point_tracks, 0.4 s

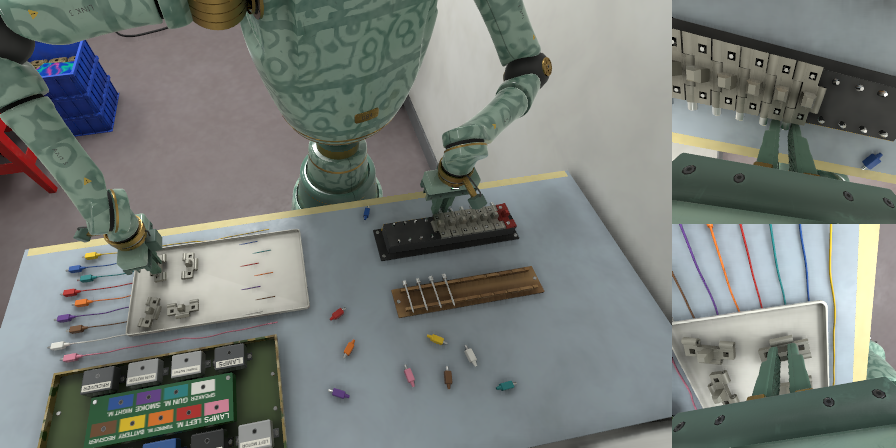R -400 91 816, -1 54 84, -24 -82 52, 11. L 246 -38 874, 1 53 85, -98 15 -9, 12. Base. Camera 769, 0 -54 -84
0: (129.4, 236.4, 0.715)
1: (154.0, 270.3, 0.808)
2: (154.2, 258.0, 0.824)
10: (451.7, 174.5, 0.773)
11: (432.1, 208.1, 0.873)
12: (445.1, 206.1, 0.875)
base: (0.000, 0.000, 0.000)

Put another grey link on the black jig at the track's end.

0: (133.1, 215.8, 0.664)
1: (159.4, 252.1, 0.760)
2: (159.5, 243.8, 0.771)
10: (451.7, 174.4, 0.772)
11: (430.0, 208.4, 0.872)
12: (447.3, 205.7, 0.876)
